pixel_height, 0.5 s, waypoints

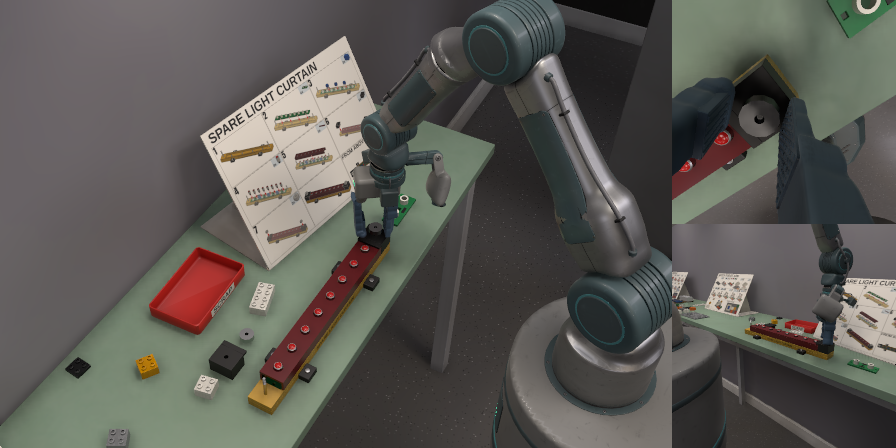R 91 1208 1179, 0 100 0, 99 0 12, 36. Base. Camera 1276, 0 71 70, 100 0 0

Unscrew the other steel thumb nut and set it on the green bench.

R379232068500631500500 B500500500
